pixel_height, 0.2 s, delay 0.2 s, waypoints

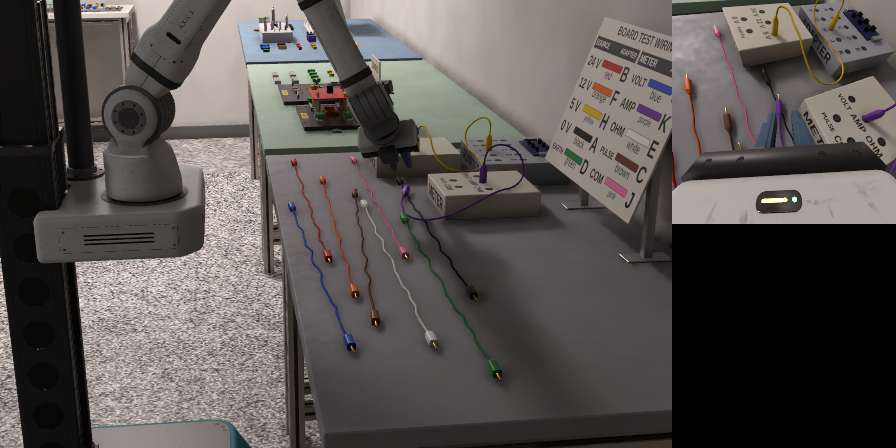R 127 504 1889, 30 66 69, 95 -20 -23, 20. Base. Camera 590, 0 32 95, 100 1 0

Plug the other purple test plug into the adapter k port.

R399175055510515518500 B500500500
